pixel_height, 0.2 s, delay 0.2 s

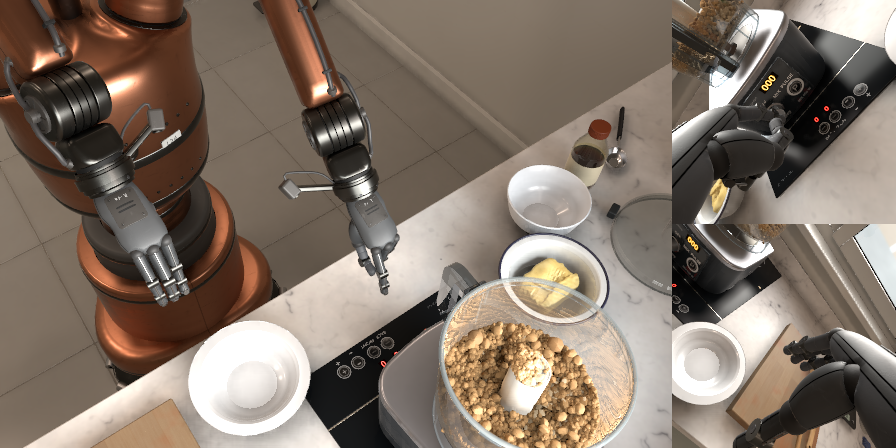R -220 675 446, 0 100 0, 57 0 -82, 81, tips 13 -10 103, 18 89 104, 3 90 105, -11 90 102. L 41 822 541, 0 100 1, -57 -1 82, 0, tips 28 -66 80, 24 -92 102, 4 -34 54, -8 -31 49. Camera 939, -1 80 60, 100 1 0

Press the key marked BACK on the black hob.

R160259265 L368295057499500500500t500500500i500500500m500500500r500500500
